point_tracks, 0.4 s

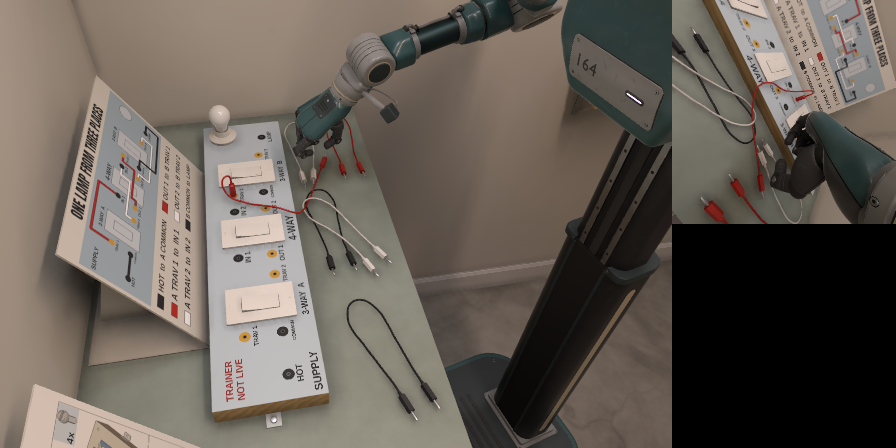R -37 -147 1112, -8 45 89, -86 42 -30, 13, tips 18 27 106, 17 67 108, 6 44 74, -10 40 66, -21 39 60. Base. Camera 787, 1 -69 -72
0: (320.4, 112.9, 1.006)
1: (323.9, 147.1, 1.117)
2: (309.7, 153.4, 1.107)
3: (0.018, 0.027, 0.106)
4: (0.017, 0.067, 0.108)
5: (0.006, 0.044, 0.074)
6: (-0.010, 0.040, 0.066)
7: (-0.021, 0.039, 0.060)
base: (0.000, 0.000, 0.000)

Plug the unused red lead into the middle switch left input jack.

0: (328.2, 91.1, 1.062)
1: (339.4, 138.4, 1.152)
2: (324.7, 142.9, 1.145)
3: (0.018, 0.026, 0.107)
